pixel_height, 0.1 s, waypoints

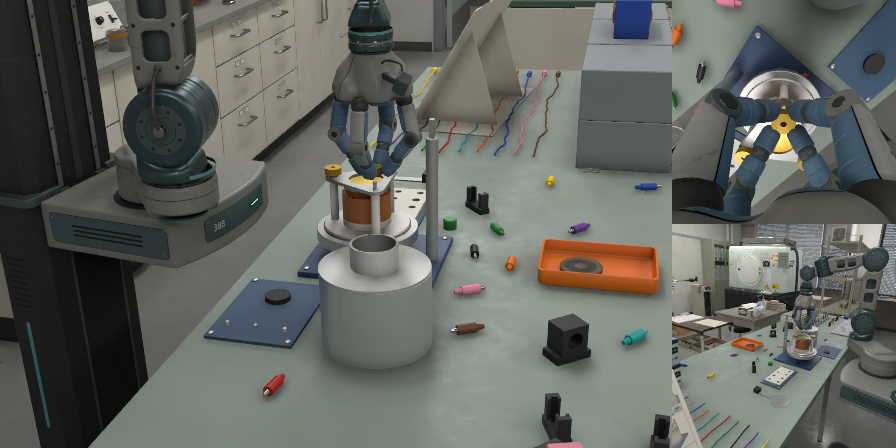R 37 399 1167, 0 100 0, -92 0 40, 19, tips 0 -19 156, 19 0 156, 0 18 156, -19 0 156. Base. Camera 567, -2 39 92, 100 4 0

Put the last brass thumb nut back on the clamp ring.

R374172154500496500485t500510495i484500492m500481489r518500490 B500500500
